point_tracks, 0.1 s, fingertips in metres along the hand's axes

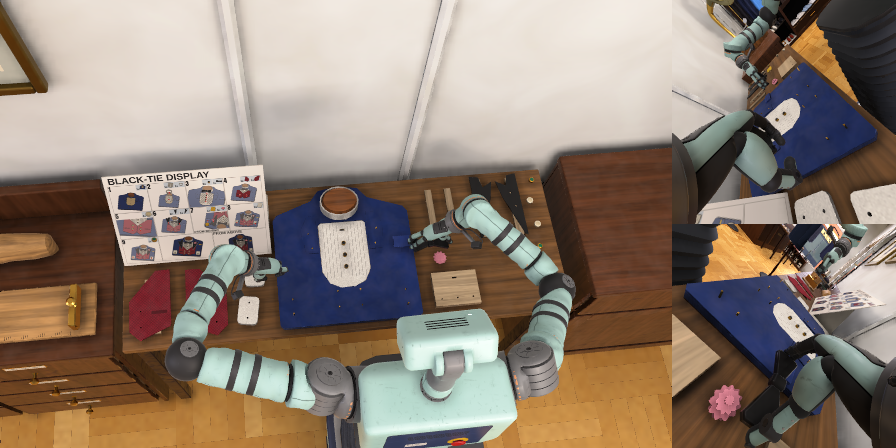R 263 56 1987, -8 41 91, -99 7 -11, 81, tips 12 -22 96, 18 89 104, 4 89 105. L -172 142 1857, -3 40 92, -95 27 -15, 11, tips 14 -23 91, 14 -56 92, 5 -36 62. Base. Camera 2761, 3 -40 -91
0: (436.3, 225.8, 1.878)
1: (444.8, 241.7, 1.993)
2: (410.2, 244.1, 1.981)
3 thumb: (0.012, -0.022, 0.096)
4 index: (0.018, 0.089, 0.104)
5 middle: (0.004, 0.089, 0.105)
10: (267.4, 260.6, 1.747)
11: (264.6, 278.0, 1.855)
12: (275.8, 274.7, 1.859)
13 thumb: (0.014, -0.023, 0.091)
14 index: (0.014, -0.056, 0.092)
15 middle: (0.005, -0.036, 0.062)
base: (0.000, 0.000, 0.000)

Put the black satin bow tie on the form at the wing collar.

0: (435.9, 225.8, 1.877)
1: (444.4, 241.7, 1.992)
2: (409.8, 244.1, 1.981)
3 thumb: (0.012, -0.018, 0.098)
4 index: (0.017, 0.083, 0.106)
5 middle: (0.004, 0.086, 0.105)
10: (266.9, 260.7, 1.747)
11: (264.2, 278.1, 1.855)
12: (275.4, 274.8, 1.859)
13 thumb: (0.014, -0.023, 0.090)
14 index: (0.014, -0.056, 0.091)
15 middle: (0.005, -0.036, 0.061)
base: (0.000, 0.061, 0.001)
